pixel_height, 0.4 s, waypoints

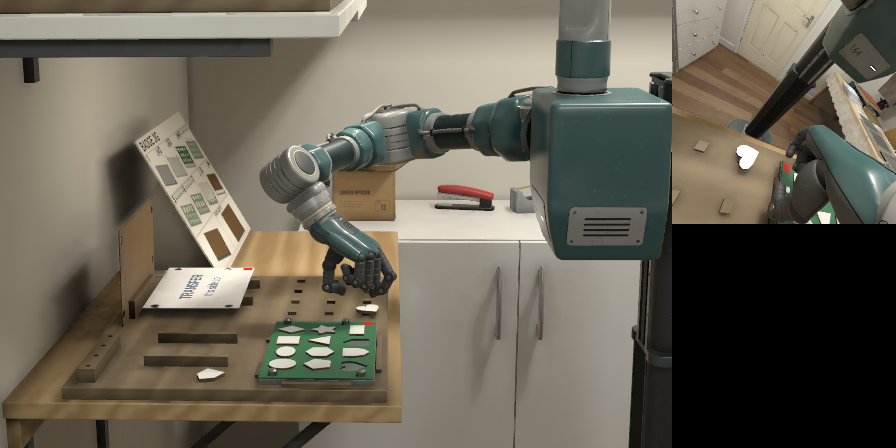R 29 510 1683, 0 100 0, 95 0 -30, 22, tips 17 21 107, 17 73 107, 7 43 74, -10 41 65, -21 39 59. Base. Camera 571, 0 23 97, 100 1 0

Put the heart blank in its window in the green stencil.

R366295051500491500499t500500500i500500500m500500500r500499502l500500501 B500500500
